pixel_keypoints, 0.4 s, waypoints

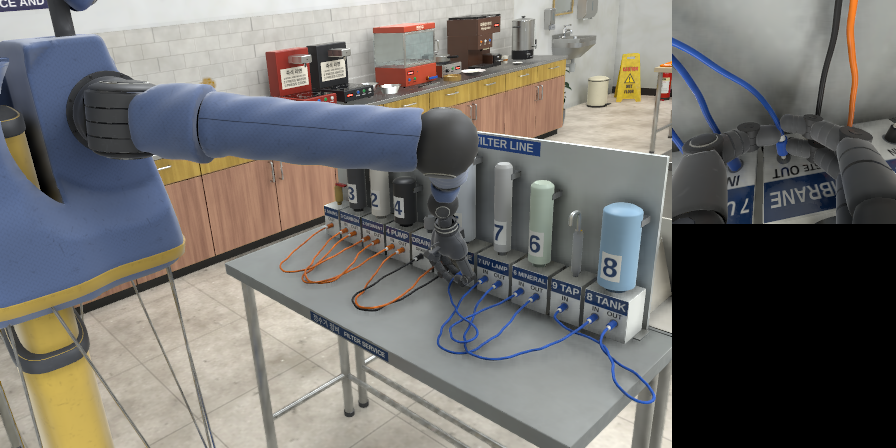R 328 152 1618, 23 77 59, -55 -40 73, 1, tips 0 -15 159, 15 4 160, -15 13 160. Camera 788, -8 -93 -36

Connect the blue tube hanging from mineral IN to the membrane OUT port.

R613531502619581504616578500t500509496i500493496m500493497
